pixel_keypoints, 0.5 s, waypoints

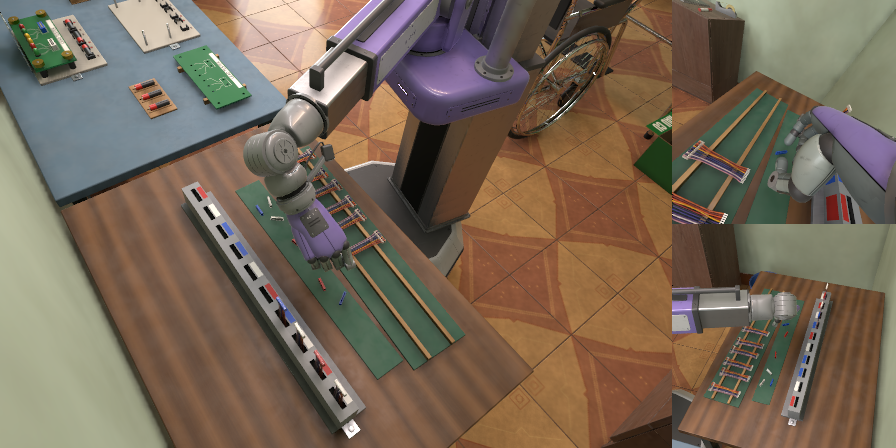R 2 56 831, 15 47 87, 54 70 -48, 6, tips 17 30 104, 18 66 105, 6 36 86, -9 31 78, -18 32 70. Base. Camera 1593, 7 -58 -81

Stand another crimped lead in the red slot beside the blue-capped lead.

R505495596517521585524533590t500499500i500499500m500500500r500500499l500500500 B500500500
